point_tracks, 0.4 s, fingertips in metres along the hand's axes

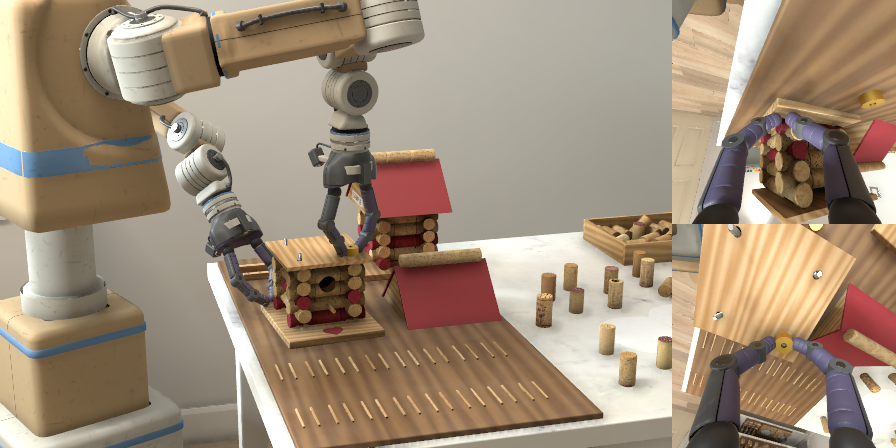R 22 31 1690, 1 96 29, 77 -19 61, 16, tips 0 -17 146, 0 16 146. L -109 114 1787, 47 86 -21, 70 -22 67, 3, tips 0 10 146, 0 -10 147. Base. Camera 658, -1 -96 -29
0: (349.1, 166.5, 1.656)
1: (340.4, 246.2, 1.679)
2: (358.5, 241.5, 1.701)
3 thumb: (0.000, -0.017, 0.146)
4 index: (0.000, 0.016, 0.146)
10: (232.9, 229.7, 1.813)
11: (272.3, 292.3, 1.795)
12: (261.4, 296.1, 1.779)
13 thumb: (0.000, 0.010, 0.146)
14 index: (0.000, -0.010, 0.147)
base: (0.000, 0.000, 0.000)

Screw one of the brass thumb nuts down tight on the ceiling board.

0: (349.4, 166.8, 1.656)
1: (338.8, 247.3, 1.675)
2: (360.5, 240.9, 1.705)
3 thumb: (0.000, -0.023, 0.146)
4 index: (0.000, 0.022, 0.146)
10: (232.8, 233.2, 1.814)
11: (273.5, 295.5, 1.800)
12: (258.6, 300.6, 1.778)
13 thumb: (0.000, 0.015, 0.147)
14 index: (0.000, -0.014, 0.148)
